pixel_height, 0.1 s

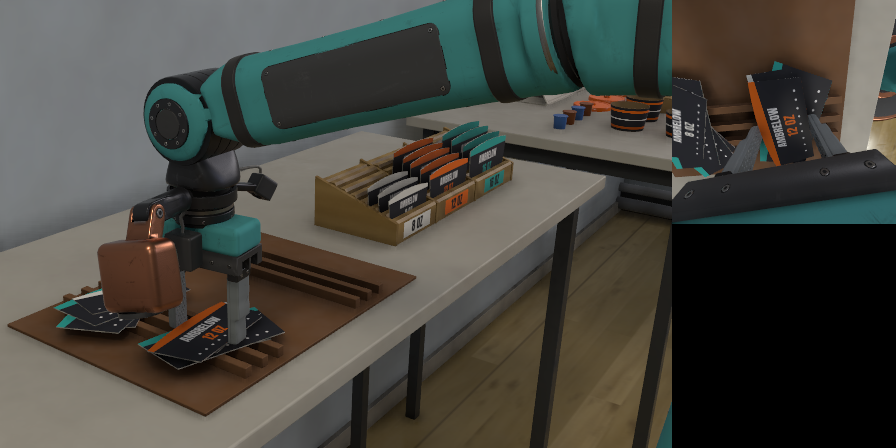R -127 402 784, 0 100 0, 89 0 -45, 65. Camera 430, 1 34 94, 100 -2 0

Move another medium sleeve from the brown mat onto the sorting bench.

R221304042500508500492
